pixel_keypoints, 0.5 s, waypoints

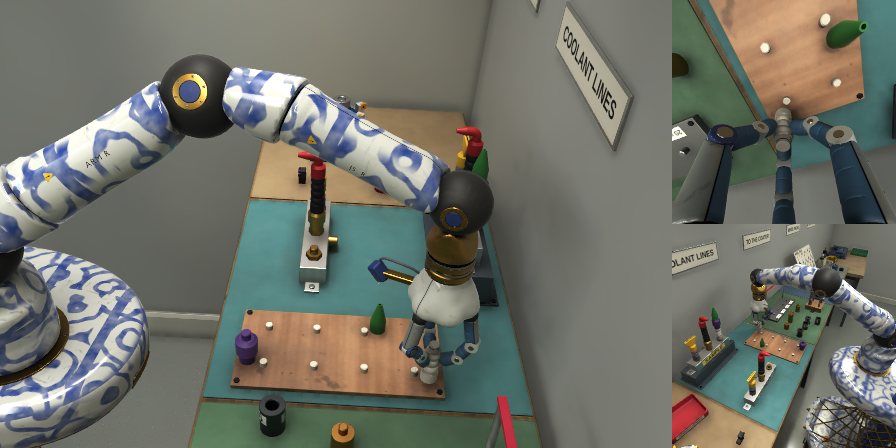R 133 176 923, -4 80 60, 80 -34 49, 17, tips 0 -17 145, 14 8 145, -14 8 145. Base. Camera 760, 4 -79 -61

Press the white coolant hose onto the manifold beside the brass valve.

R567478522554586523562576517t500517491i477487485m522488486 B500500500
